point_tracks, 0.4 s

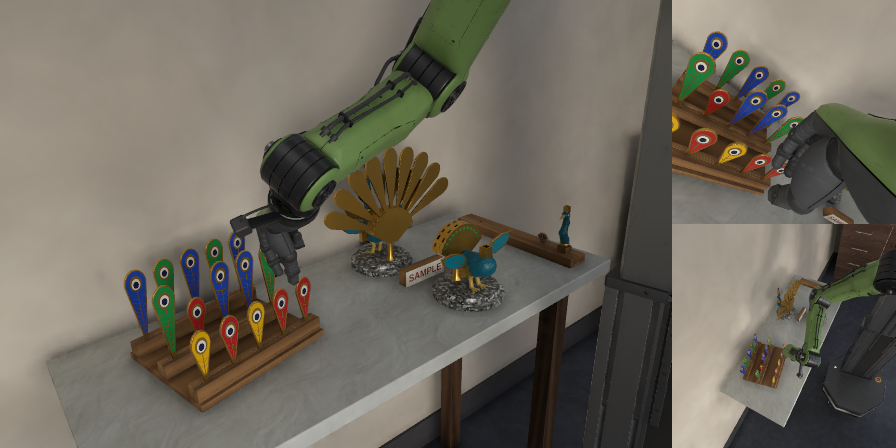R -71 68 775, 17 83 53, -48 -40 78, 17, tips 15 31 125, 24 63 126, 6 63 126, -10 40 66. Base. Camera 1317, -6 -93 -37
0: (266.9, 199.2, 0.712)
1: (291.8, 275.6, 0.761)
2: (281.4, 263.6, 0.790)
3: (0.015, 0.031, 0.125)
4: (0.024, 0.063, 0.126)
5: (0.006, 0.063, 0.126)
6: (-0.010, 0.040, 0.066)
base: (0.000, 0.000, 0.000)

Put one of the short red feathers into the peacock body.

0: (267.8, 198.4, 0.713)
1: (292.6, 275.1, 0.762)
2: (282.1, 262.9, 0.791)
base: (0.096, 0.001, 0.012)
